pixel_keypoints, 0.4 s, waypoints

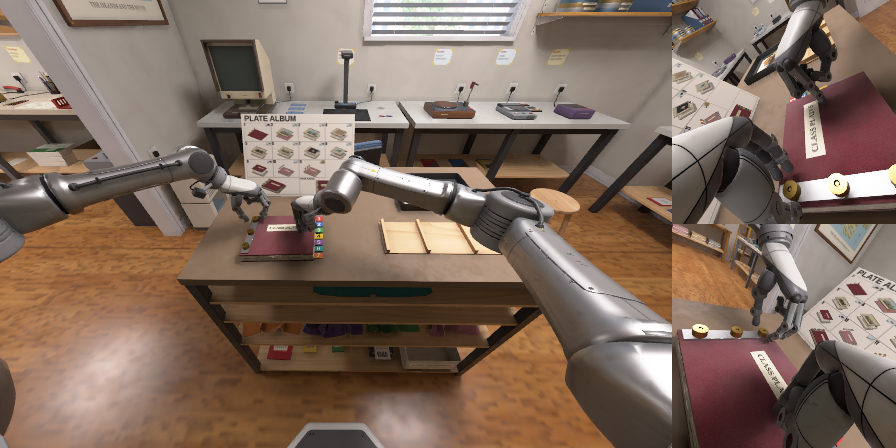R -107 19 686, -19 73 66, -63 -60 48, 0, tips 22 48 87, 18 54 135, 7 47 80, -11 44 72. L -262 -26 718, 0 74 67, -90 30 -33, 33, tips 14 -26 134, 25 -76 135, 7 -75 135, -11 -44 71. Base. Head 0 42. Camera 517, 0 -74 -67

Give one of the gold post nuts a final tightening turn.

R468464510466514508462508508t500500501i498510502m499500499r500500500 L408439505412492500423483506t502492500i500508500m500507500r500500500 B500500500 E501500
